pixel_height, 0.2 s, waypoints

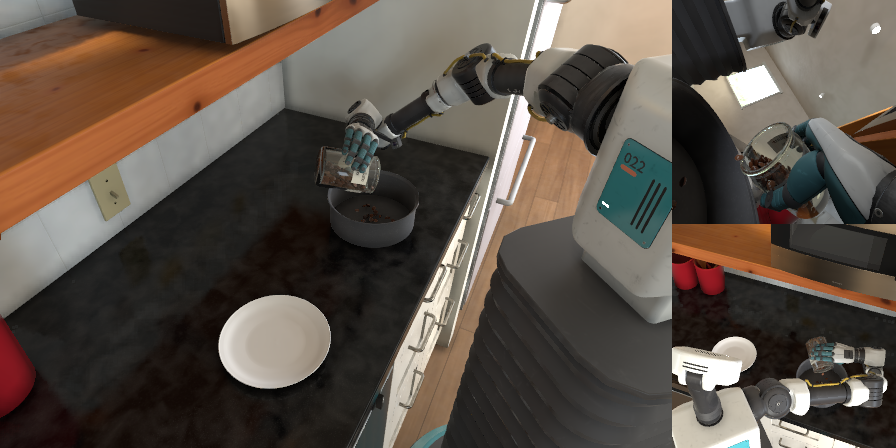R 35 565 852, -40 48 -78, 31 -73 -61, 84, tips 17 -3 124, 20 100 126, 4 92 125, -13 92 122, -28 93 108. Camera 705, 0 64 77, 100 0 0

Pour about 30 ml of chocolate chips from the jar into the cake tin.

R344172141500500500486t500546495i500479503m500488498r500497500l500500500
